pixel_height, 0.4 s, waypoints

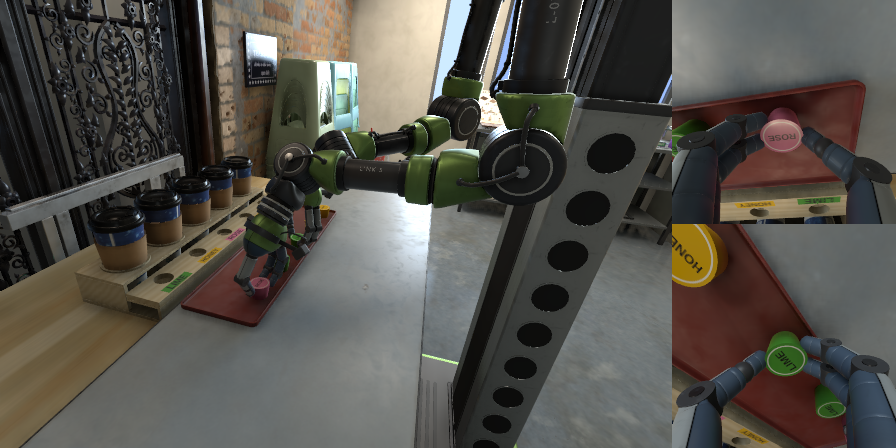R -65 402 754, -13 98 -12, 70 0 -72, 30, tips 0 -24 145, 12 24 147, -12 24 147. L -120 402 551, -15 98 9, -50 0 -86, 31, tips 0 24 145, 12 -24 146, -12 -24 146. Base. Camera 438, 3 43 90, 100 -7 0

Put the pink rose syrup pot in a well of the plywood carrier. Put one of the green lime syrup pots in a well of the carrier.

R298223066500501499485t500510496i500491498m500491498 L254266066500500500485t500491498i500507498m500508498
